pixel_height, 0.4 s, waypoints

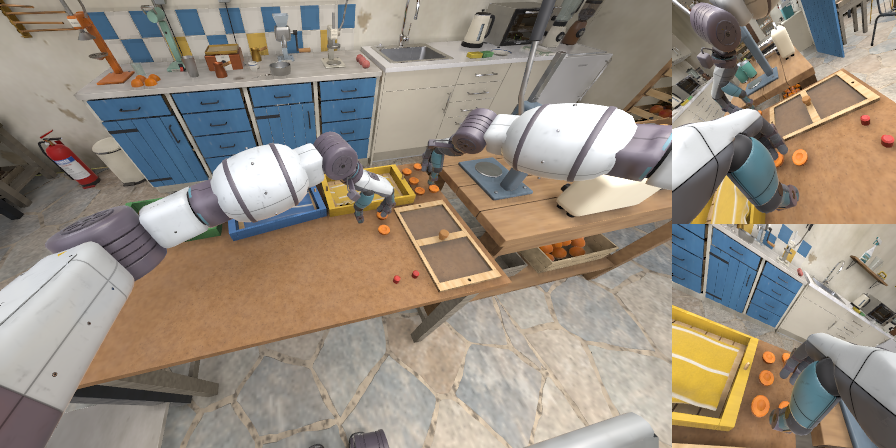R 339 508 666, 0 100 1, 5 -1 100, 53, tips 21 21 153, 30 95 155, 6 95 155. L 111 508 464, 0 100 -1, -91 0 -41, 56, tips 21 -20 153, 30 -96 154, 6 -96 154. Base. Head -12 50. Camera 601, 0 77 64, 100 0 0

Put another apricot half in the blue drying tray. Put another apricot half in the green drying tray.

R436178061500502500501t500500500i500500500m500499500 L386221059500504499501t500500500i500500500m500500500 B500500500
